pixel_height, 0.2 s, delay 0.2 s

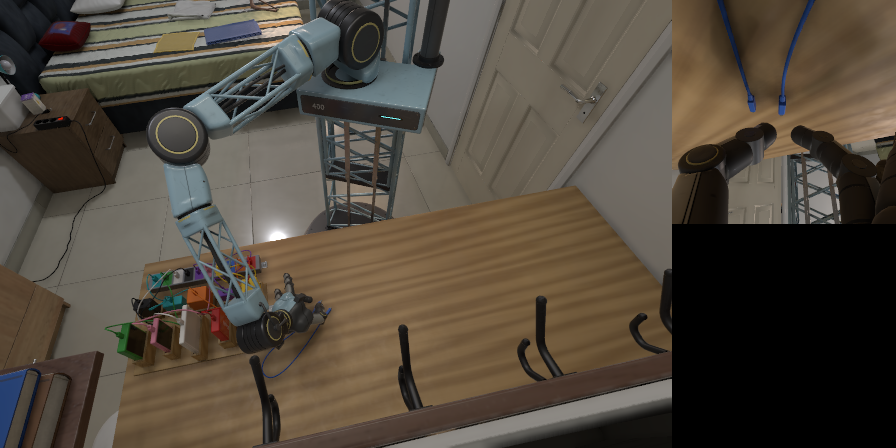R -114 955 382, 34 76 55, -83 -4 56, 15, tips 0 -20 175, 30 121 160, 0 18 178, -30 117 164. Camera 1016, -3 81 58, 100 4 0

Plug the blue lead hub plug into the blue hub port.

R314307022500501500502t500499500i500503497m500501500r500505496
